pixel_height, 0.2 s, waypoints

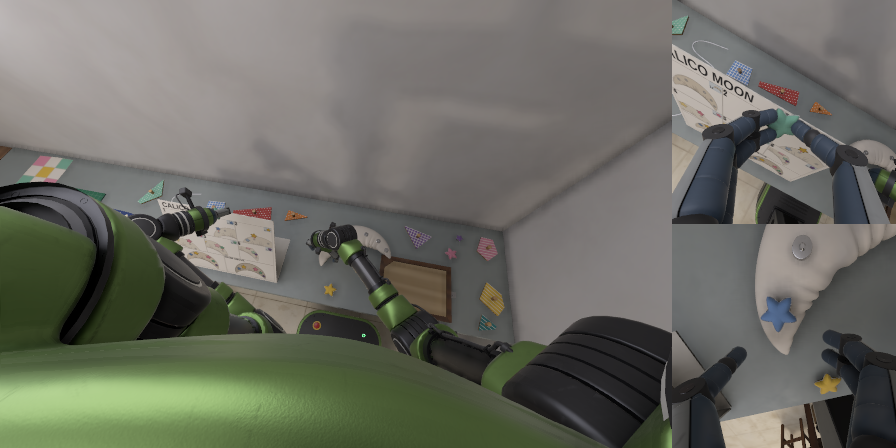R -46 914 316, 0 100 0, 92 0 -40, 83, tips 0 -51 145, 12 50 146, -12 50 147. L -363 653 351, -4 81 59, 97 -11 22, 14, tips 0 16 145, 12 -15 146, -12 -15 146. Base. Head 11 64. Camera 985, 0 90 44, 100 0 0

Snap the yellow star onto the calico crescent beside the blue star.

R325251051500506500501t500500500i500500500m500500500 L216213332500500500486t500487495i500514494m500511496 B500500500
